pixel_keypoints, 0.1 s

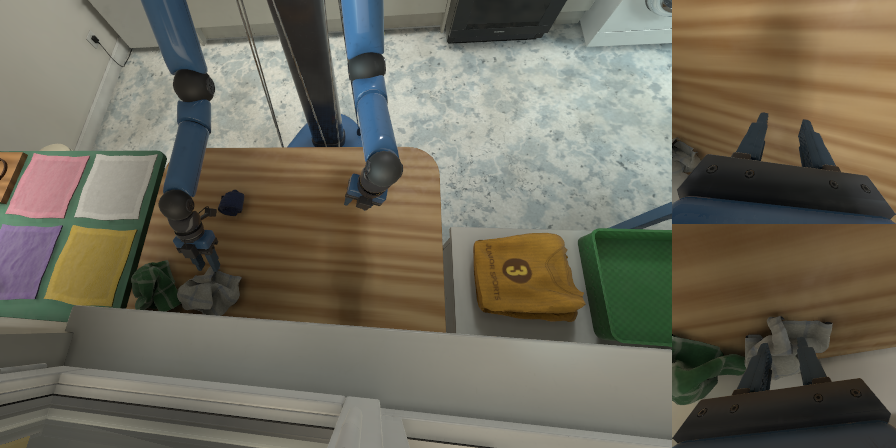R -374 121 883, 7 75 66, 99 3 -14, 37. L 59 -61 851, -19 25 95, 96 25 13, 44. Base. Camera 1028, -12 -32 -94

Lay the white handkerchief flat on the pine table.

R358520506 L532443500 B500500500
